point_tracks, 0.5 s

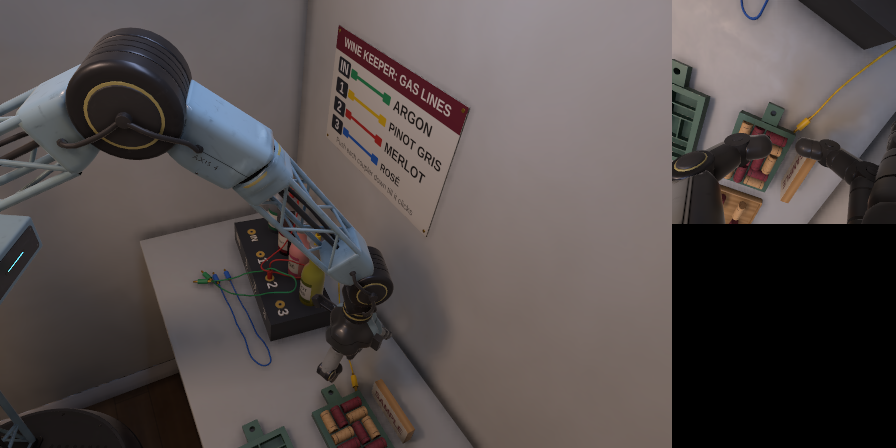R 16 304 942, -14 76 63, 62 -43 65, 26, tips 0 -26 158, 30 125 157, 0 23 160, -30 125 157. Base. Camera 942, 12 -76 -64
0: (351.3, 328.9, 0.866)
1: (336.0, 369.0, 0.927)
2: (348.8, 355.6, 0.956)
3: (0.000, -0.026, 0.158)
4: (0.030, 0.125, 0.157)
5: (0.000, 0.023, 0.160)
6: (-0.030, 0.125, 0.157)
base: (0.000, 0.000, 0.000)

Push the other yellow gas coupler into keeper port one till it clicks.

0: (360.7, 331.1, 0.914)
1: (347.8, 369.9, 0.974)
2: (366.8, 365.9, 0.985)
5: (0.000, 0.024, 0.160)
6: (-0.030, 0.124, 0.157)
